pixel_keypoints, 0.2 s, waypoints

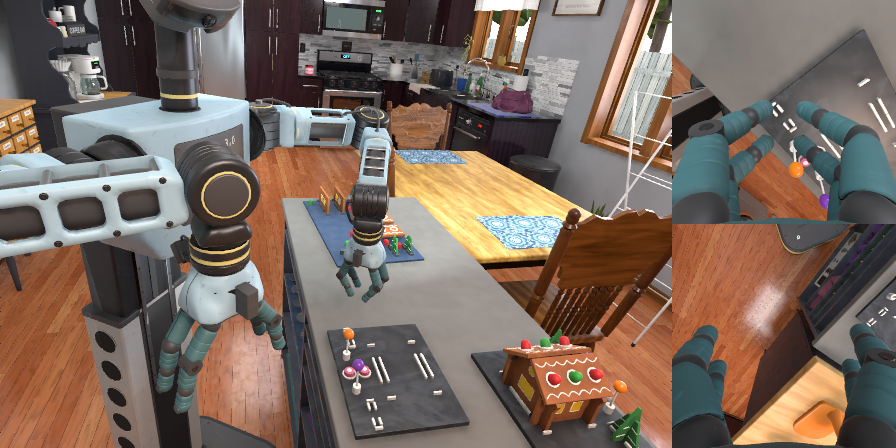R -130 159 487, -8 90 43, 66 -28 70, 112, tips 19 -66 131, 19 66 131, -19 66 131, -19 -66 131. L 57 145 923, -4 86 50, 89 27 -38, 19, tips 19 18 130, 19 -17 131, -19 -17 131, -19 17 130. Base. Camera 653, 8 -90 -43

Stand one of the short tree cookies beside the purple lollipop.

R385571500i500500500m500500500r500500500 L538512568538576573527571564t500495499i500510497m500510497r500491497 B500500500
